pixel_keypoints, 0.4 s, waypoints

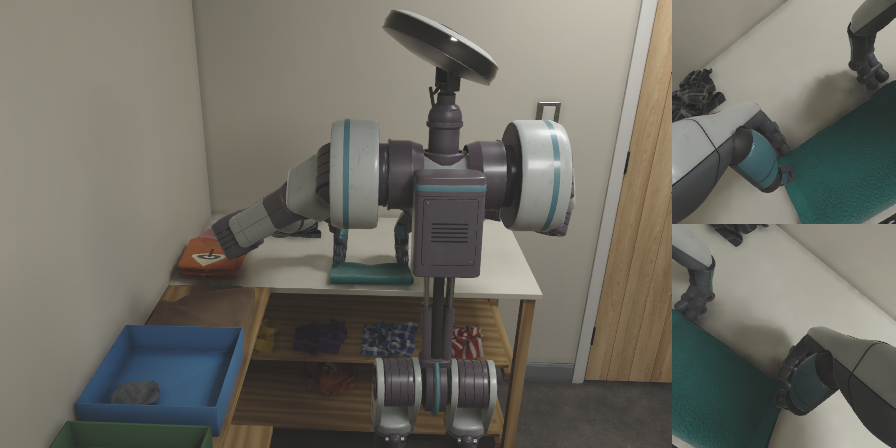R 229 117 2139, -2 100 -2, -3 2 100, 22, tips 21 37 154, 30 79 155, 6 79 155. L 11 118 2145, -2 100 -2, -12 -3 -99, 22, tips 21 -37 153, 30 -79 155, 6 -79 155. Base. Camera 1815, 0 -91 -41

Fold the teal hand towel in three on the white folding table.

R566499501566551501564551501t500500500i500500500m500500500 L503500501502552501503551501t500500500i500501500m500501499 B500500500
